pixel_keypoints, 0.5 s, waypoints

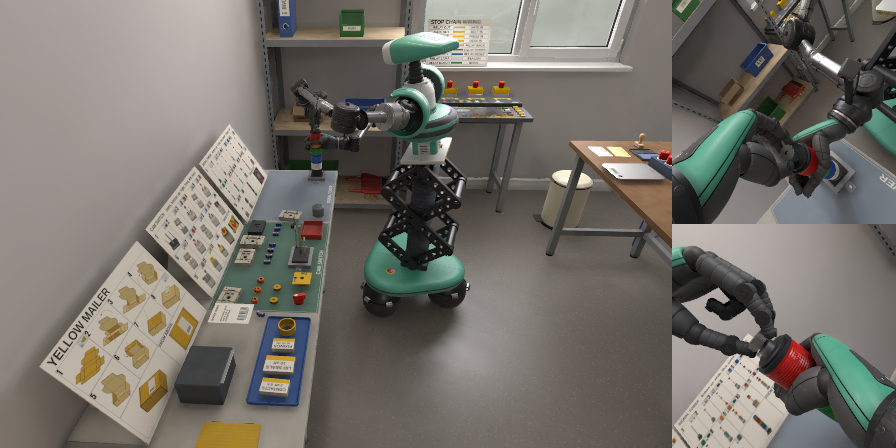R -135 -371 1944, -85 32 -43, -53 -48 70, 0, tips 15 37 120, 22 49 122, 4 44 120, -12 46 119, -27 59 107. L -98 -444 1922, 1 84 55, -37 51 -78, 16, tips 11 -33 125, 24 -65 126, 7 -62 125, -10 -41 61, -21 -40 55. Base. Camera 942, -1 -84 -55

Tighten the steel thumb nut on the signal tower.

R493369498470379502469376502t501523492i498490496m500500500r500499500l500497500 L477313500477353503479351497t500485495i499505499m500505498r500499499l500500499
